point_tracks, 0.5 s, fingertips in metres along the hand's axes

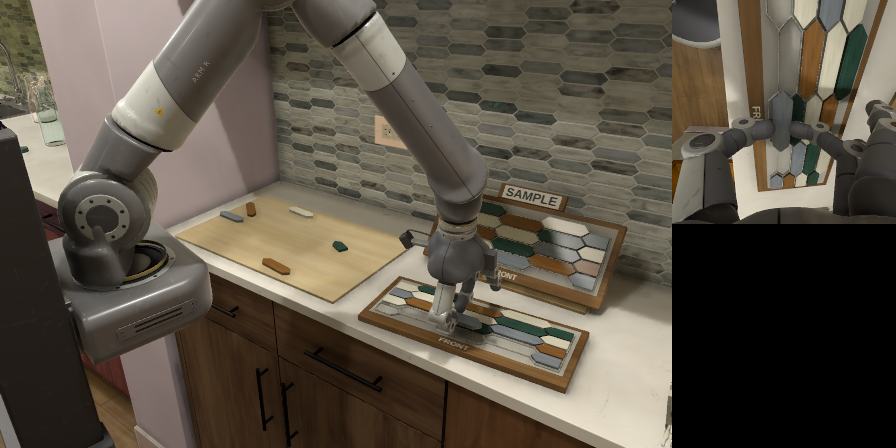R 214 161 980, 10 85 51, 56 -48 68, 16, tips 0 -23 158, 30 110 168, 0 16 160, -30 110 168. Base. Camera 620, -3 -90 -43
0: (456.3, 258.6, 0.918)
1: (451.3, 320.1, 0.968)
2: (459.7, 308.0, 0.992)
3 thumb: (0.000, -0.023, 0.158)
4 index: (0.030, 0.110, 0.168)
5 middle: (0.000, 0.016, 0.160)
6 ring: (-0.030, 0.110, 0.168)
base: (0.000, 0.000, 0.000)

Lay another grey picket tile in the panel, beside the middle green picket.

0: (461.9, 266.4, 0.913)
1: (458.3, 325.4, 0.967)
2: (463.2, 318.2, 0.981)
3 thumb: (0.000, -0.022, 0.157)
4 index: (0.030, 0.110, 0.167)
5 middle: (0.000, 0.013, 0.158)
